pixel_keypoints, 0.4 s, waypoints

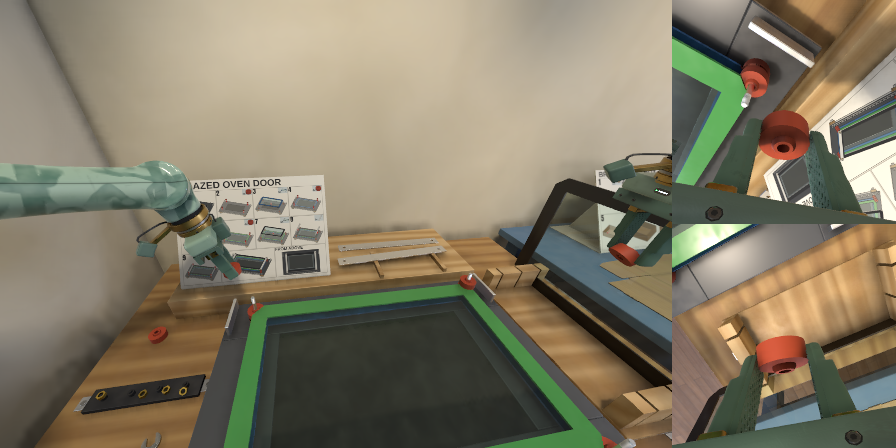R 507 46 384, 0 87 50, 7 -50 86, 36. L -238 97 503, 26 76 60, -47 -44 77, 36. Base. Head 0 30. Camera 534, 0 -87 -50

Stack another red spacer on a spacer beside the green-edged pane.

R845438501809552507777525495 L361503501393553496396573506 B500419563
